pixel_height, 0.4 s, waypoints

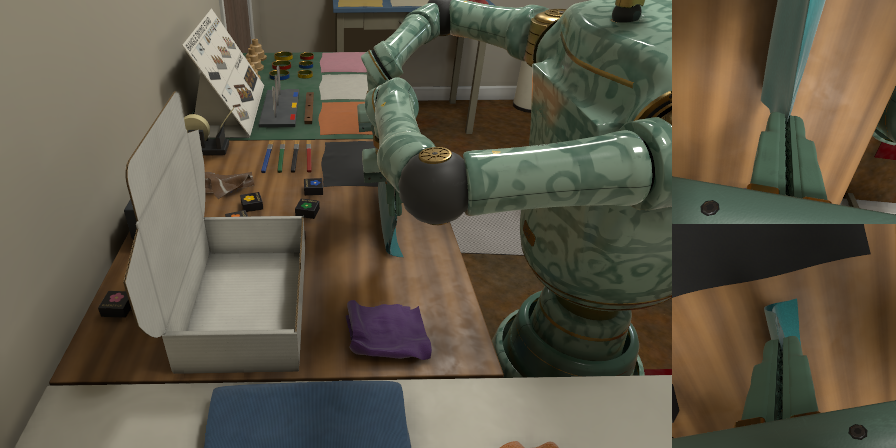R 109 543 1057, 8 100 1, 100 -8 0, 2. L 111 543 838, 9 100 -1, 100 -9 0, 2. Base. Camera 648, 0 57 82, 100 0 0

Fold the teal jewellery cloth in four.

R371166077500500491498 L379219077501500492498 B500500500
